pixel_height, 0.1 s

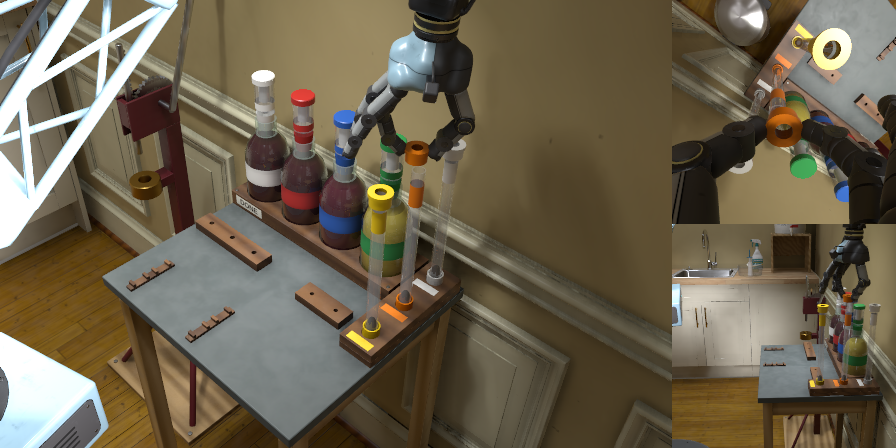R 129 565 879, -4 100 2, -99 -4 15, 29, tips 0 -27 175, 30 96 176, 0 25 177, -30 94 176. Camera 935, 1 63 77, 100 -1 0

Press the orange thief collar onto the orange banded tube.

R420149361500500499485t500524491i500498501m500462482r500500500
